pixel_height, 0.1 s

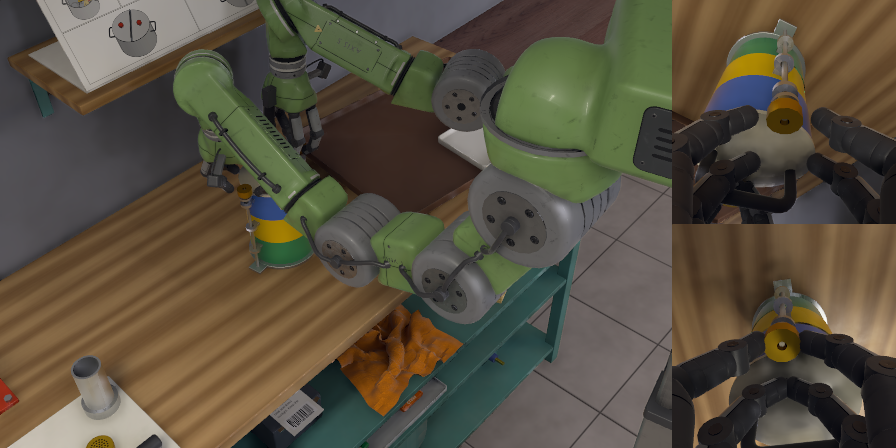R -127 809 1102, -6 100 -6, 72 0 -70, 17, tips 19 -18 145, 18 16 146, -18 6 145, -18 -3 146. L -198 801 1013, 7 94 33, -97 0 23, 35, tips 18 26 146, 18 -25 147, -18 -25 147, -18 25 146. Base. Camera 997, -4 67 74, 100 6 0

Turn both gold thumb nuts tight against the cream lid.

R291148187500500500485t500530484i502456469m500458467r500542465 L244178196500488500499t500500500i500500500m500500500r500500500 B500500500
